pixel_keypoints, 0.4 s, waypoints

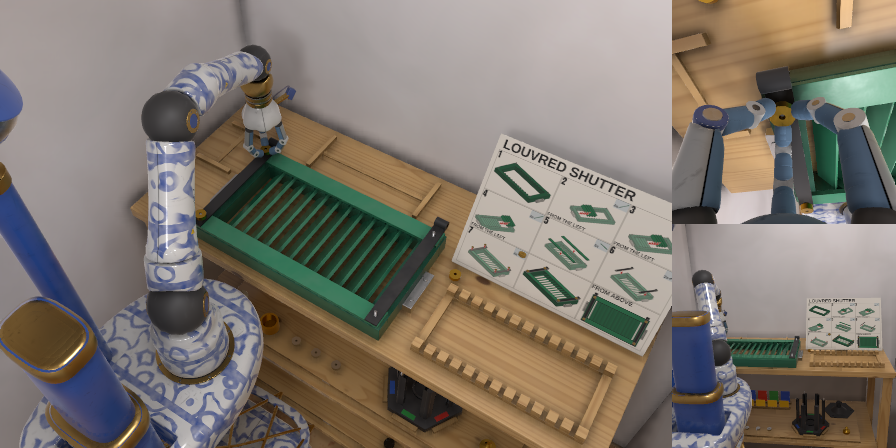R -166 -180 1619, 2 62 78, 25 75 -61, 18, tips 0 -18 145, 13 9 144, -16 8 145. Base. Camera 1220, -3 -62 -78

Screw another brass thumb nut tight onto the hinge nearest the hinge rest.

R424326497425375498434392497t500499500i501500500m499500500 B500500500
